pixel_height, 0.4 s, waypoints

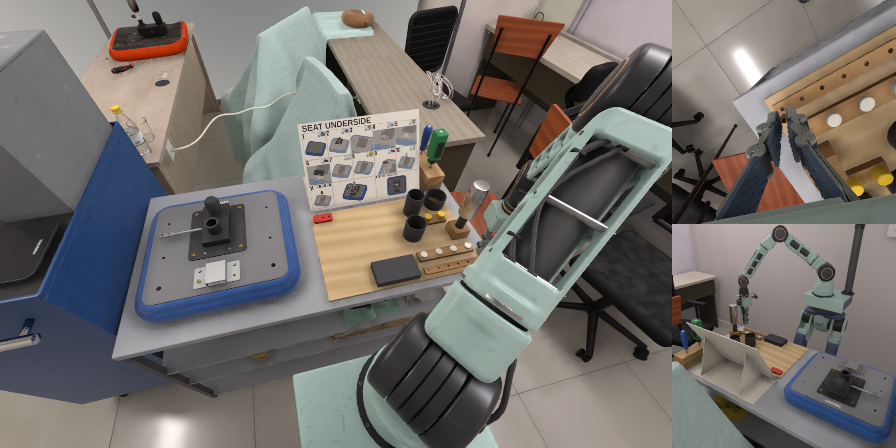R 439 699 461, 0 100 0, -100 0 2, 9. Base. Camera 772, 0 78 62, 100 0 0

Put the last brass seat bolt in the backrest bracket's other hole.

R436250092499448500491 B500500500
